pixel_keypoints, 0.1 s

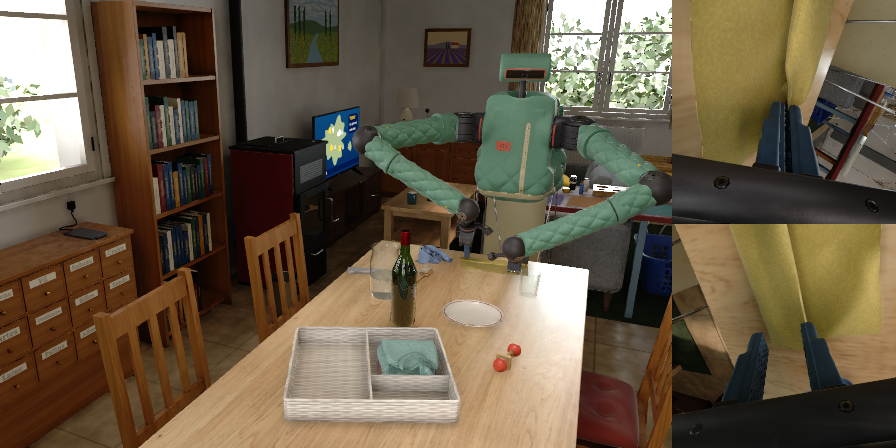R 522 107 2215, 16 76 63, -35 64 -69, 30. L 694 156 2156, 31 34 89, 22 -93 28, 2. Base. Camera 811, 0 -95 -30

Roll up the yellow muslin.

R631500511631533506629543504 L677545500678557499678561501 B500500500
